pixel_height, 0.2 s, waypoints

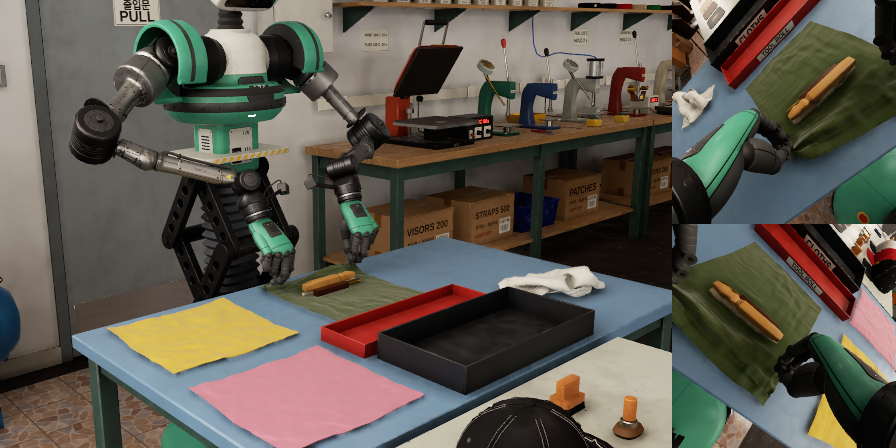R -139 519 1645, -13 98 17, 74 21 -64, 0, tips 16 50 120, 24 55 125, 4 51 122, -10 42 57, -22 42 52. L 28 516 1787, -14 98 16, -54 -21 82, 0, tips 16 -48 121, 23 -53 124, 6 -50 122, -10 -43 56, -22 -42 51. Base. Camera 555, 0 23 97, 100 1 0

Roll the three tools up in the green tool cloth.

R274277035497500498534t499470504i501518501m501522503r500498509l501498505 L349258038500500500501t503484492i498511495m500505496r500501500l500500500
